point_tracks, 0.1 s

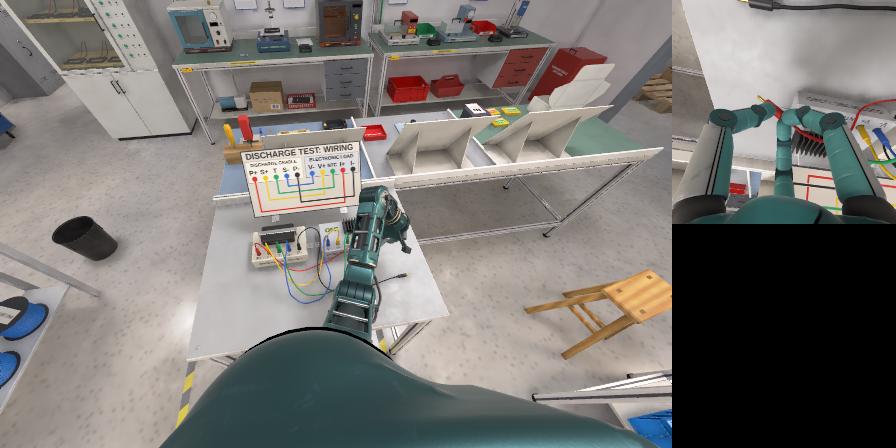R 169 52 819, 0 46 89, -98 -16 8, 7, tips 0 -21 152, 6 3 148, -7 4 149. Base. Camera 791, 0 -61 -79
0: (391.6, 222.0, 0.712)
1: (388.0, 238.7, 0.818)
2: (380.2, 237.4, 0.820)
3: (0.000, -0.021, 0.152)
4: (0.006, 0.003, 0.148)
5: (-0.007, 0.004, 0.149)
base: (0.000, 0.000, 0.000)

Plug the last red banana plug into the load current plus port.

0: (393.8, 222.2, 0.706)
1: (384.0, 237.5, 0.815)
2: (378.4, 235.7, 0.815)
3: (0.000, -0.020, 0.152)
4: (-0.002, -0.001, 0.142)
5: (0.001, -0.001, 0.144)
